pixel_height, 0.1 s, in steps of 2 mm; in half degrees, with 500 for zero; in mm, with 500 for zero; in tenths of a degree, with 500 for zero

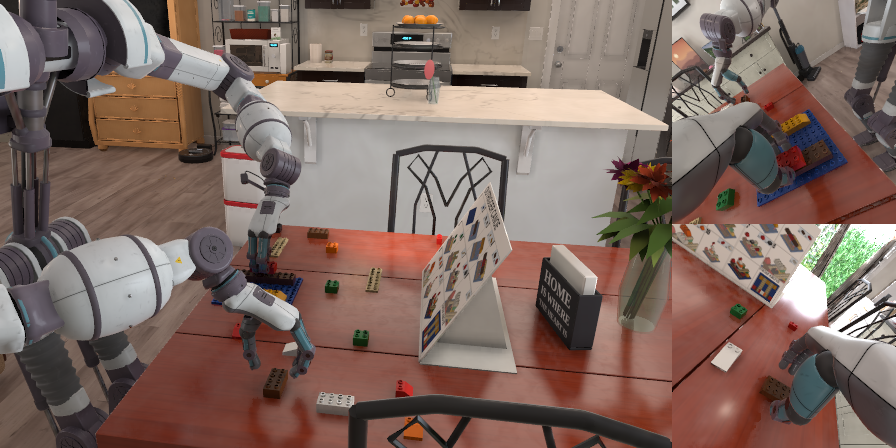R -107 625 888, 0 100 0, 99 0 -16, 58, tips 21 19 153, 34 97 155, 9 97 154. L -181 618 1307, -2 100 0, 14 0 99, 25, tips 21 -34 153, 34 -79 155, 9 -80 154. Base. Camera 1452, 0 36 93, 100 -1 0

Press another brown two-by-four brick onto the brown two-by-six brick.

R275367408500500500493t500505500i500495500m500495500 L262262416500500500485t503469489i498517494m499515494 B500500500
